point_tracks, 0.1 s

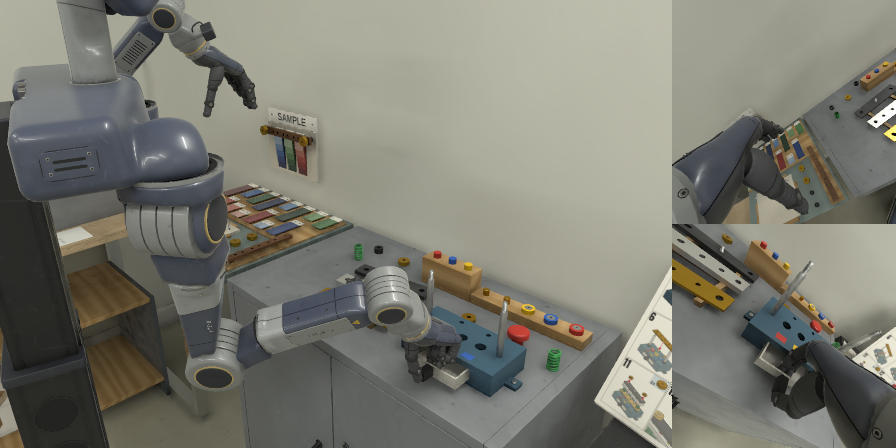R 157 255 974, 3 91 41, 74 -30 60, 25, tips 15 27 124, 23 67 126, 7 67 125, -10 43 56, -22 42 51. L -234 -258 1233, 2 92 39, -74 28 -62, 96, tips 15 12 123, 21 -106 124, 4 -106 125, -13 -107 122, -28 -104 102. Base. Camera 1555, -2 -92 -40
0: (427.0, 310.7, 0.925)
1: (416.2, 374.6, 0.961)
2: (432.6, 363.0, 0.988)
3: (0.015, 0.027, 0.124)
4: (0.023, 0.067, 0.126)
5: (0.007, 0.067, 0.125)
6: (-0.010, 0.043, 0.056)
7: (-0.022, 0.042, 0.051)
10: (224.0, 50.2, 1.186)
11: (206.5, 110.8, 1.198)
12: (251.2, 102.7, 1.269)
13: (0.015, 0.012, 0.123)
14: (0.021, -0.106, 0.124)
15: (0.004, -0.106, 0.125)
16: (-0.013, -0.107, 0.122)
17: (-0.028, -0.104, 0.102)
base: (0.000, 0.000, 0.000)

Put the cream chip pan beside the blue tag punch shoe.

0: (427.0, 310.6, 0.926)
1: (418.7, 372.7, 0.966)
2: (430.1, 364.6, 0.984)
3: (0.015, 0.031, 0.123)
4: (0.023, 0.065, 0.125)
5: (0.007, 0.065, 0.125)
7: (-0.021, 0.042, 0.051)
10: (224.2, 50.3, 1.186)
11: (206.7, 110.8, 1.198)
12: (251.3, 102.8, 1.269)
